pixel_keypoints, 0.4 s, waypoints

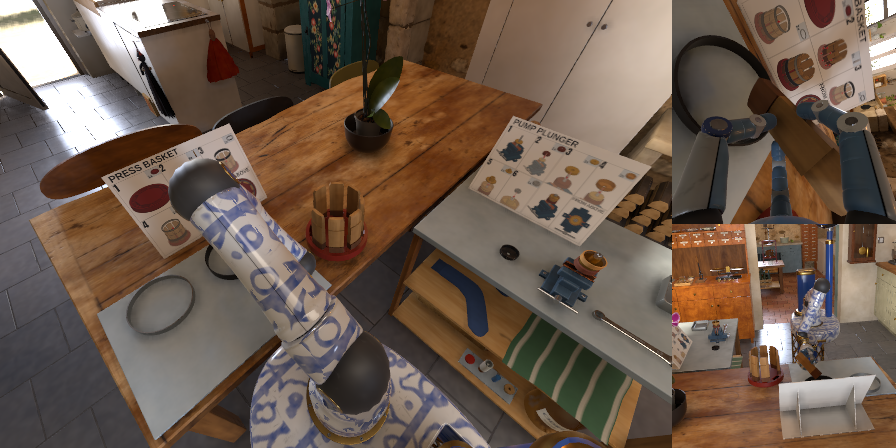R -257 39 867, -68 -23 69, 40 -91 10, 36, tips 0 -18 141, 28 8 145, -30 8 145. Base. Camera 1585, 0 -65 -76

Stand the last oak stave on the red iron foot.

R427542512421511531429496511t500501499i480497493m521497493 B500499500
